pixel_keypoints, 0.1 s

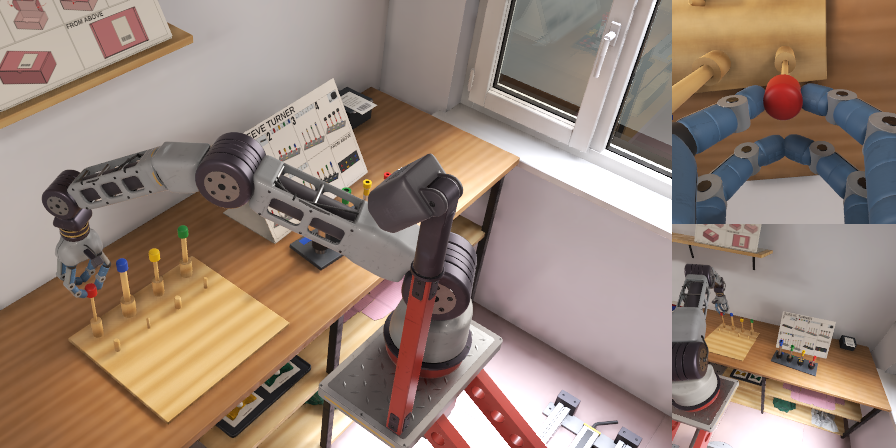R -549 131 1734, -6 76 65, -70 43 -57, 18, tips 18 -17 146, 18 17 146, -18 6 142, -18 -6 142. Base. Camera 1425, 6 -75 -65

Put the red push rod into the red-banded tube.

R242516492254574490245581495t500516493i500476489m500491495r500509495 B500500500
